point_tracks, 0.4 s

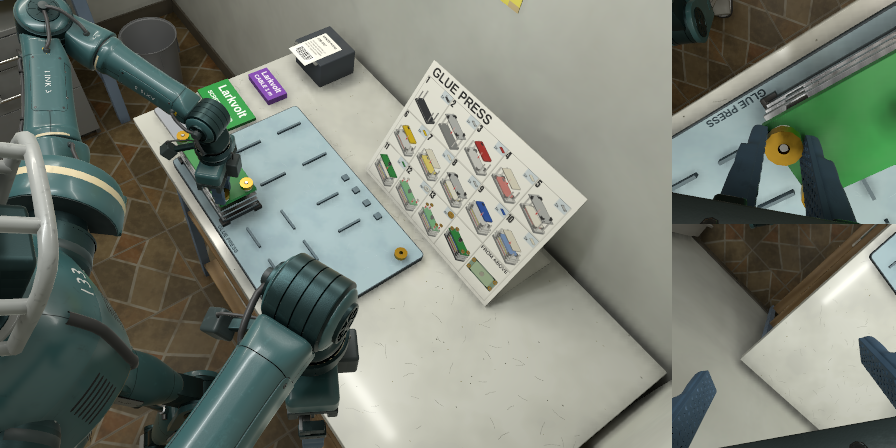R -29 175 623, -4 55 84, -7 -84 54, 110. L -232 -65 1165, -4 55 83, 17 -82 55, 27. Base. Camera 1054, 4 -55 -84
0: (308.9, 342.3, 0.523)
1: (311.8, 445.6, 0.587)
2: (306.0, 327.6, 0.658)
10: (213.8, 152.9, 1.065)
11: (224.8, 182.4, 1.178)
12: (218.3, 200.3, 1.152)
base: (0.000, 0.000, 0.000)

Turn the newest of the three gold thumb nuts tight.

10: (213.8, 152.9, 1.065)
11: (225.7, 179.6, 1.182)
12: (217.4, 203.3, 1.148)
